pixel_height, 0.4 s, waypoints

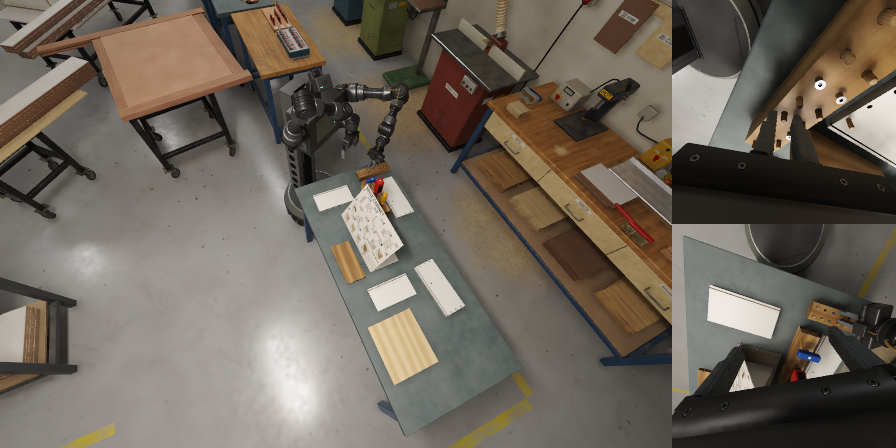R 124 1250 1174, 0 100 0, 58 0 81, 110. L 298 1511 1273, -24 94 -24, 71 0 -70, 19. Base. Camera 1575, 3 88 48, 100 -4 0

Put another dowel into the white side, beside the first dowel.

R348149325 L370166061500500500481
